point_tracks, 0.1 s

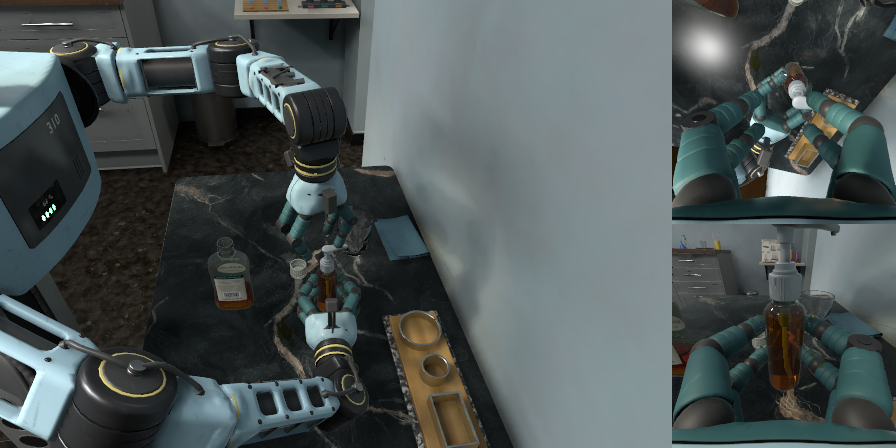R -16 113 812, -8 -62 78, 100 -5 6, 29, tips 19 -22 130, 19 24 131, -19 23 131, -19 -22 130. L -30 26 727, -1 75 66, 87 -33 38, 40, tips 18 28 131, 19 -28 131, -19 -28 131, -19 28 131. Base. Camera 717, 3 -76 -65
0: (331.2, 340.9, 0.718)
1: (312.3, 286.6, 0.810)
2: (339.6, 284.9, 0.813)
3: (0.019, -0.022, 0.130)
4: (0.019, 0.024, 0.131)
5: (-0.019, 0.023, 0.131)
6: (-0.019, -0.022, 0.130)
10: (315.0, 178.5, 0.648)
11: (332.7, 232.9, 0.739)
12: (300.0, 245.5, 0.716)
13: (0.018, 0.028, 0.131)
14: (0.019, -0.028, 0.131)
15: (-0.019, -0.028, 0.131)
16: (-0.019, 0.028, 0.131)
base: (0.000, 0.000, 0.000)

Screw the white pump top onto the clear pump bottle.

0: (331.2, 340.7, 0.718)
1: (316.5, 286.2, 0.810)
2: (335.5, 285.0, 0.812)
3: (0.019, 0.008, 0.115)
4: (0.019, -0.020, 0.104)
5: (-0.019, -0.020, 0.104)
6: (-0.019, 0.020, 0.105)
10: (314.3, 177.9, 0.648)
11: (324.6, 227.0, 0.748)
12: (307.2, 250.2, 0.708)
13: (0.018, 0.029, 0.131)
